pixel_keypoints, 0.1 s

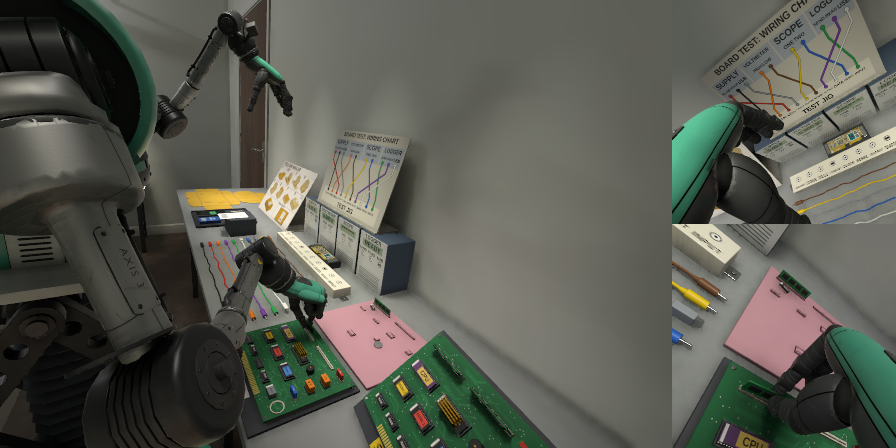R -66 225 706, -1 94 34, 89 -14 42, 0, tips 15 39 124, 16 53 126, 6 45 63, -10 43 56, -22 41 51. L -188 -327 872, -9 95 31, -82 10 -56, 96, tips 15 12 123, 21 -106 124, 4 -106 125, -13 -107 122, -28 -104 102. Base. Camera 478, 9 -95 -31

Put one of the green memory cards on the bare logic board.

R470575500467645499475641499t502513495i502486494m500500500r500499500l501500501 L435259500 B500500500
